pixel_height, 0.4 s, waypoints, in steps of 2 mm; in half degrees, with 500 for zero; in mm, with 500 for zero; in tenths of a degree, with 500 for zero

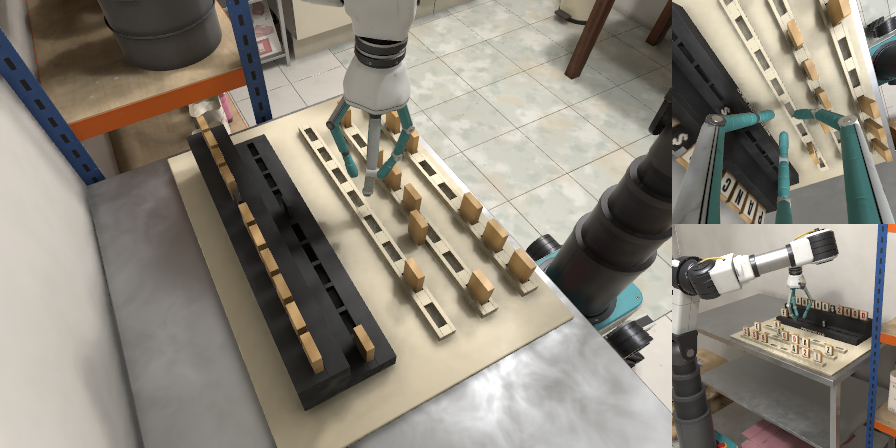R 25 513 453, -6 100 -5, 84 2 -54, 34, tips 0 -23 199, 21 12 200, -20 11 200. Base. Camera 1457, -4 81 58, 100 5 0

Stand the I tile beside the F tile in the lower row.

R371107466501501500501t500500500i500501500m500500500 B500500500
